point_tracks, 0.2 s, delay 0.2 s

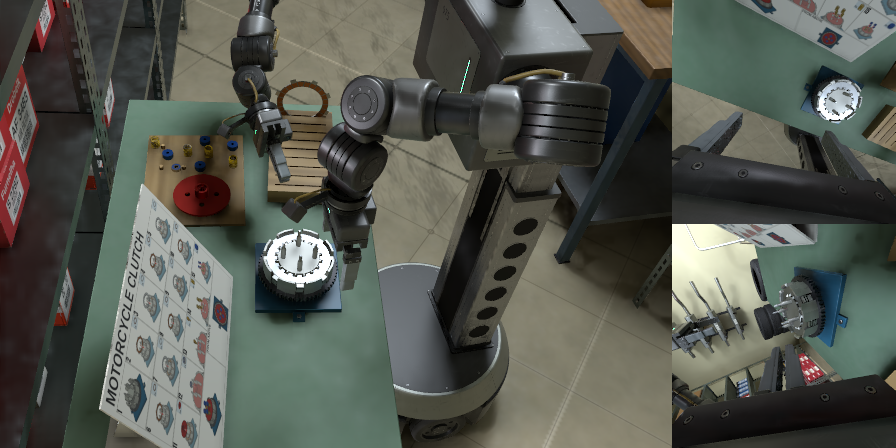R -105 -99 1420, 34 90 -29, -19 37 91, 6. L 3 46 1117, -9 66 74, -23 -74 63, 110. Camera 1151, 9 -66 -74
0: (264.2, 122.6, 1.455)
1: (283.6, 170.8, 1.408)
2: (282.0, 176.4, 1.432)
10: (344.8, 199.7, 1.027)
11: (327.7, 221.4, 1.158)
12: (347.0, 284.6, 1.076)

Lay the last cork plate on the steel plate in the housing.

0: (280.4, 66.9, 1.459)
1: (292.6, 123.7, 1.453)
2: (290.7, 125.1, 1.481)
10: (345.3, 199.1, 1.027)
11: (328.1, 221.0, 1.158)
12: (347.4, 284.0, 1.076)
